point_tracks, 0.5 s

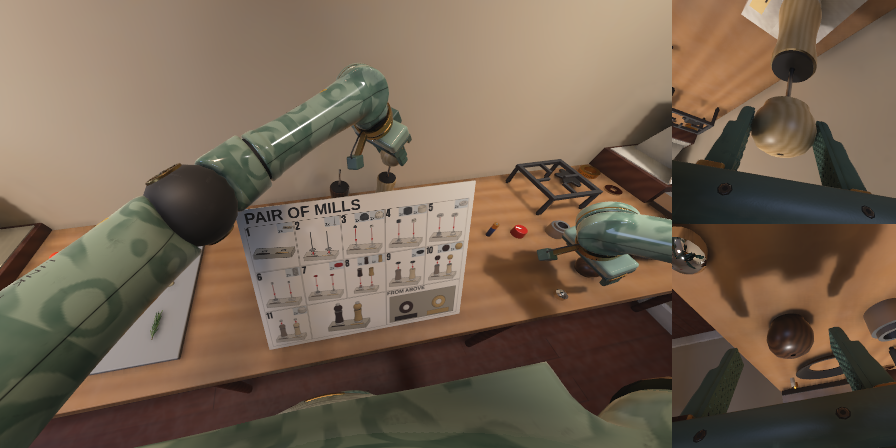R 593 93 553, 59 41 70, -20 -76 62, 81. L 130 -165 553, 45 19 87, -66 -58 47, 54. Base. Head -9 51. Camera 544, 0 -63 -77
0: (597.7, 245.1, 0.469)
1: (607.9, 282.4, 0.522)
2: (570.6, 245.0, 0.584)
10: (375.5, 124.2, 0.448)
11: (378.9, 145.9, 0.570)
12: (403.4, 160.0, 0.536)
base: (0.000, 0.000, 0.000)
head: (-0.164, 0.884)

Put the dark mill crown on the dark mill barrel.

0: (597.8, 246.3, 0.489)
1: (605.4, 279.9, 0.545)
2: (573.3, 247.8, 0.600)
10: (373.0, 141.1, 0.476)
11: (377.6, 158.8, 0.597)
12: (398.8, 171.8, 0.565)
head: (-0.163, 0.884)
